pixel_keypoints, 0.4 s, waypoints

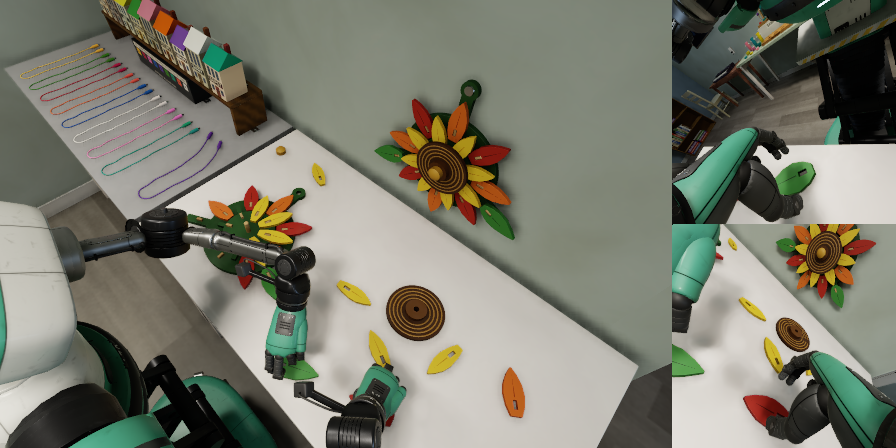R 67 337 738, 0 60 80, 52 -68 51, 52, tips 15 13 125, 24 80 126, 6 81 125, -10 41 66, -21 39 59. L -112 270 793, -1 62 79, 19 -77 61, 59, tips 15 -10 124, 24 -84 125, 6 -84 125, -10 -40 66, -21 -39 60. Base. Camera 855, 0 -61 -79

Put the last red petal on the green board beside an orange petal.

R543741501528793498545737503t500500500i500500500m500500500r500500500l500500500 L444666501457671502443728499t500501500i500500500m500500500r500500500l500500500 B500500500
